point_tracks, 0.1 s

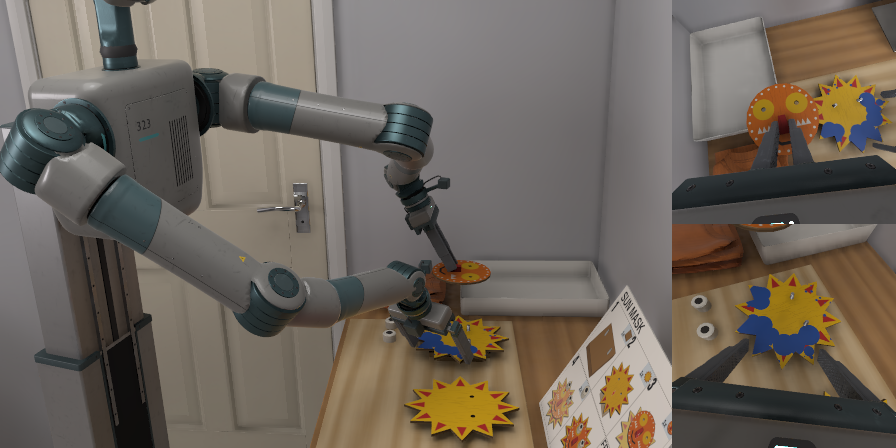R 231 276 1651, 38 63 68, 79 17 -59, 128. L 285 98 1846, 49 85 19, -22 33 -92, 19. Base. Camera 861, -5 -94 -33
0: (423.1, 318.3, 1.570)
1: (411.0, 338.9, 1.695)
2: (469.2, 356.6, 1.607)
10: (427.4, 221.2, 1.823)
11: (449.3, 265.5, 1.828)
12: (450.6, 259.6, 1.864)
base: (0.000, 0.000, 0.000)

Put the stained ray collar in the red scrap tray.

0: (423.2, 318.4, 1.570)
1: (416.2, 340.6, 1.687)
2: (463.7, 355.0, 1.616)
10: (427.3, 221.3, 1.823)
11: (449.4, 265.0, 1.831)
12: (450.4, 260.0, 1.861)
